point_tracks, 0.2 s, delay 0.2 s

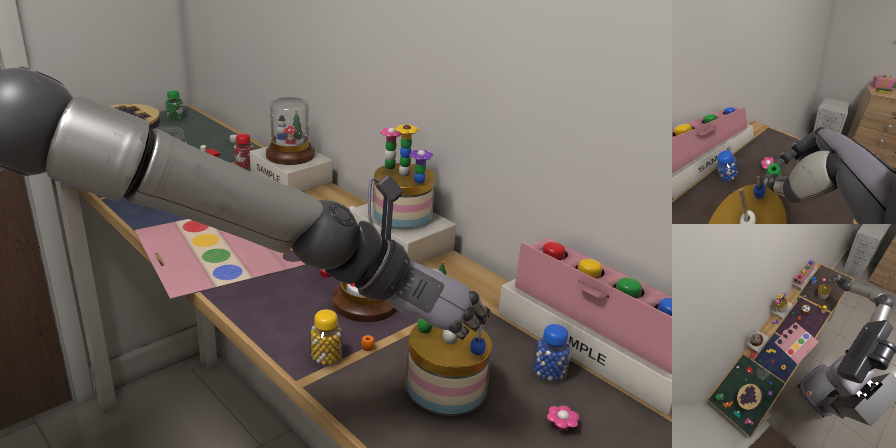R 150 101 797, 49 39 78, 71 33 -62, 5, tips 14 26 105, 14 50 106, 6 38 53, -9 36 47. Base. Camera 609, 1 -88 -47
0: (427.2, 277.5, 0.704)
1: (459.9, 308.6, 0.805)
2: (478.8, 318.0, 0.789)
3: (0.014, 0.026, 0.105)
4: (0.014, 0.050, 0.106)
5: (0.006, 0.038, 0.053)
6: (-0.009, 0.036, 0.047)
base: (0.000, 0.000, 0.000)

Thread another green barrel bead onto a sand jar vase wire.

0: (428.5, 278.1, 0.706)
1: (463.0, 310.0, 0.806)
2: (477.9, 317.3, 0.793)
3: (0.016, 0.041, 0.100)
4: (0.015, 0.036, 0.101)
6: (-0.009, 0.037, 0.047)
